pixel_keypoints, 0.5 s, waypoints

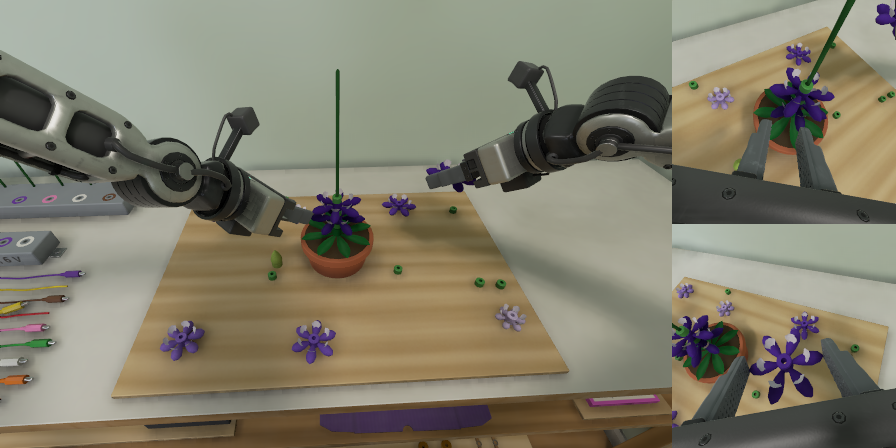R 181 -80 498, -43 9 90, 81 -39 43, 75. L -60 -20 481, 51 13 85, 73 46 -51, 27. Base. Head -11 42. Camera 460, 0 -74 -67

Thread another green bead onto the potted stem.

R688283321576372328612338359 L373531575443545572423526564 B500500500
